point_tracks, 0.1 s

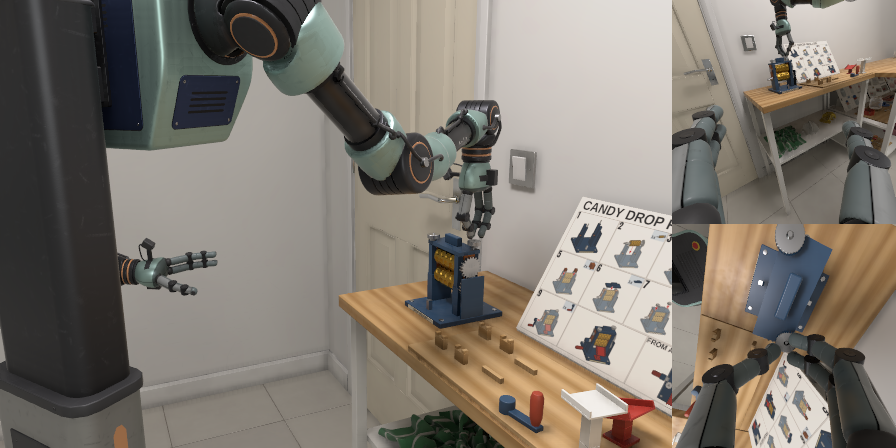R 289 15 1197, 2 97 23, 68 -19 71, 7, tips 0 -12 143, 12 13 145, -12 10 145. L -308 114 1307, 100 2 -9, -9 42 -90, 126, tips 0 75 145, 12 -74 147, -12 -74 147. Base. Camera 1339, -2 -97 -23
0: (474.8, 173.3, 1.169)
1: (469.7, 231.4, 1.187)
2: (476.2, 228.9, 1.206)
3: (0.000, -0.012, 0.143)
4: (0.012, 0.013, 0.145)
5: (-0.012, 0.010, 0.145)
10: (149.5, 271.4, 1.318)
11: (189.9, 289.7, 1.241)
12: (209.5, 257.9, 1.373)
13: (0.000, 0.075, 0.145)
14: (0.012, -0.074, 0.147)
15: (-0.012, -0.074, 0.147)
base: (0.000, 0.000, 0.000)

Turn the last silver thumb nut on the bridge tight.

0: (475.6, 173.3, 1.168)
1: (473.3, 231.9, 1.182)
2: (474.0, 228.6, 1.209)
3: (0.000, -0.011, 0.144)
4: (0.012, 0.011, 0.145)
10: (149.5, 271.4, 1.317)
11: (189.9, 289.6, 1.240)
12: (209.5, 257.9, 1.373)
